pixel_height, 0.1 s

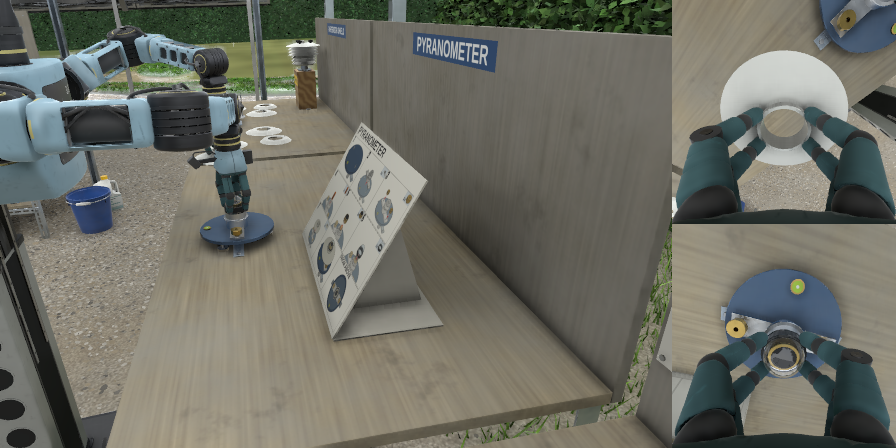R -253 411 1060, 0 100 0, -45 0 90, 31, tips 19 -24 131, 19 23 131, -19 23 131, -19 -24 130. L -319 332 1274, 0 100 0, -55 0 -84, 40, tips 20 28 130, 19 -28 131, -19 -28 131, -19 28 131. Base. Camera 498, -1 41 91, 100 3 0

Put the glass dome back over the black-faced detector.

R234204085500499500485t500504499i500493498m501493498r501506498 L221147166500500500485t499475491i494538483m494538481r494462483
